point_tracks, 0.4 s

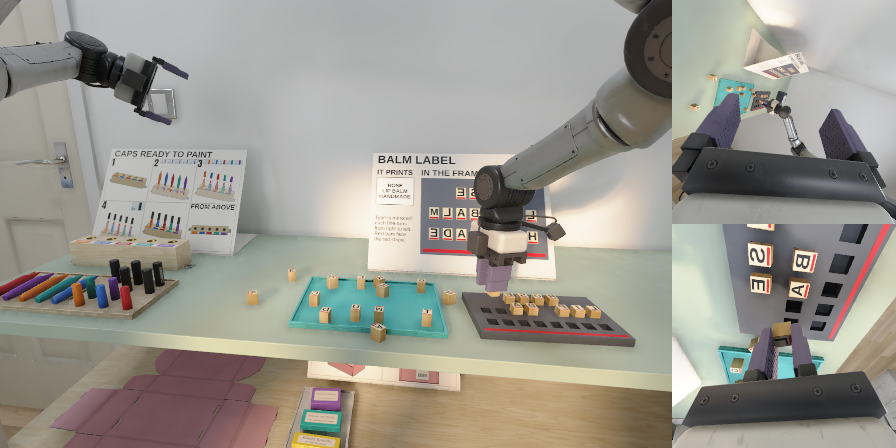R 281 103 683, 0 96 27, 20 27 -94, 19. L -350 -273 819, 85 32 41, 40 -91 -13, 94. Base. Camera 1151, 0 -96 -27
0: (498.8, 215.9, 0.651)
1: (484.6, 275.8, 0.702)
2: (497.3, 284.7, 0.665)
10: (112.3, 69.8, 0.769)
11: (182.3, 71.7, 0.812)
12: (163.9, 121.7, 0.826)
base: (0.000, 0.000, 0.000)

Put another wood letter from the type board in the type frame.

0: (509.4, 224.3, 0.642)
1: (498.2, 285.4, 0.689)
2: (503.6, 292.7, 0.661)
10: (112.3, 69.8, 0.770)
11: (182.3, 71.7, 0.812)
12: (163.9, 121.7, 0.826)
